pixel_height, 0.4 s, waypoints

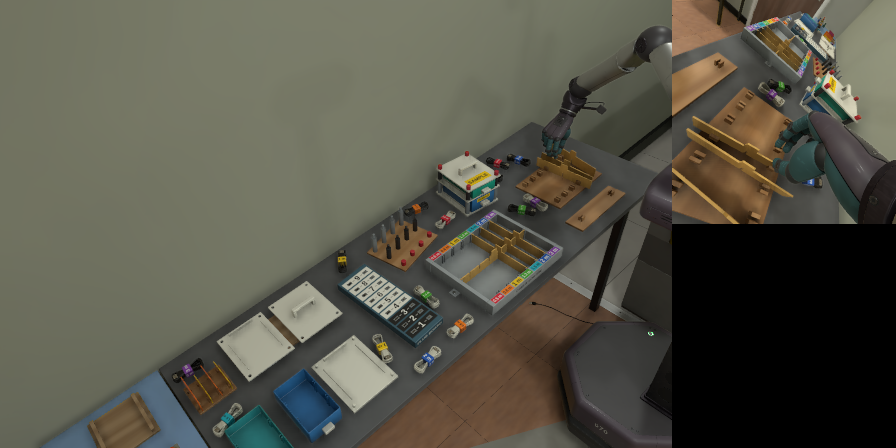R 652 1199 1618, 1 100 1, -78 1 -63, 15, tips 15 32 124, 23 62 126, 6 62 125, -10 41 66, -21 40 59. Base. Camera 1298, -8 66 74, 99 12 0

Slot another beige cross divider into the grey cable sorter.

R553164045502498500499t500500500i500500500m500500500r500500499l500500500 B500500500
